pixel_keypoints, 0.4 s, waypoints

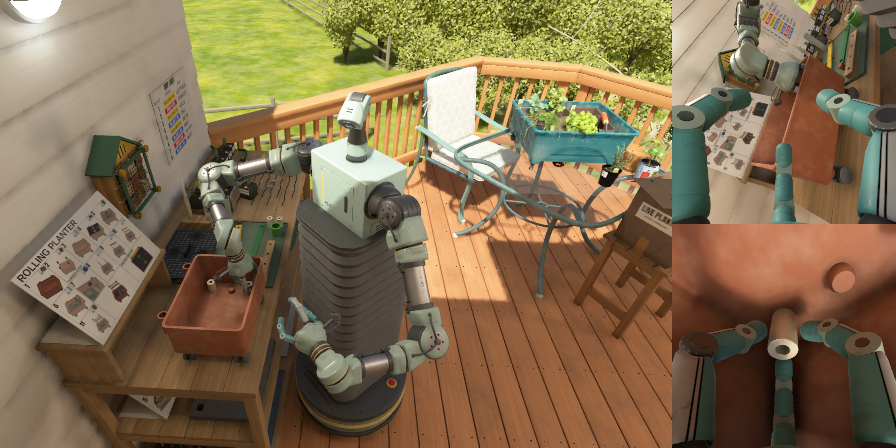R -320 221 1465, 13 73 67, -21 -64 74, 36, tips 0 -27 147, 23 13 147, -23 13 147. L -127 256 1174, -53 -52 67, 73 12 67, 67, tips 0 42 146, 36 -21 147, -36 -21 146. Base. Camera 1999, 1 -79 -61

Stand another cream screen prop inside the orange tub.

R402550492412593489411573495t500499500i502501500m498501500 L476671500469628503443629498i499500500m500500500 B500500500
